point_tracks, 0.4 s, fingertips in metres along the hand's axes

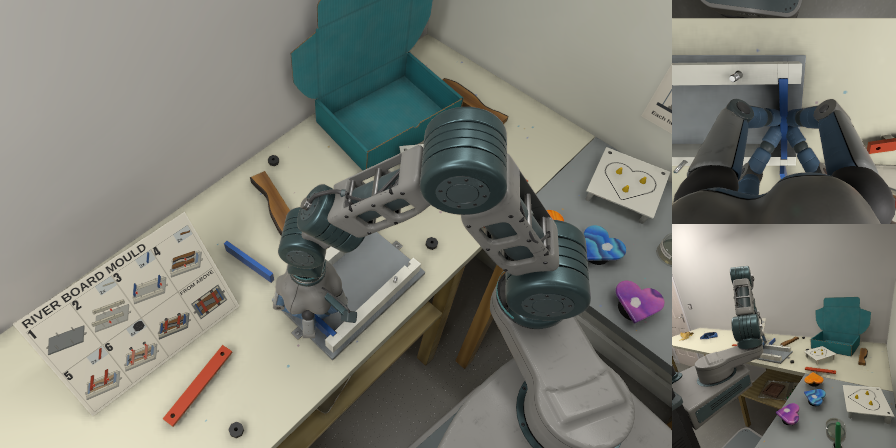R -46 163 1107, 0 55 84, -100 -1 1, 12, tips 0 -16 153, 15 0 153, 0 15 153, -15 0 154. Base. Camera 1049, -1 -56 -83
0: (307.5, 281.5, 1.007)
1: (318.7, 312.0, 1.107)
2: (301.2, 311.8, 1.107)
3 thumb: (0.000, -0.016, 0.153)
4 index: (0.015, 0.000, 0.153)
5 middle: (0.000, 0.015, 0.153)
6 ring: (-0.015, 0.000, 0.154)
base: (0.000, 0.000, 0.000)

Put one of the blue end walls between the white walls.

0: (307.4, 281.5, 1.007)
1: (320.2, 312.1, 1.107)
2: (299.7, 311.9, 1.107)
3 thumb: (0.000, -0.020, 0.154)
4 index: (0.019, 0.000, 0.154)
5 middle: (0.000, 0.019, 0.154)
6 ring: (-0.019, 0.000, 0.154)
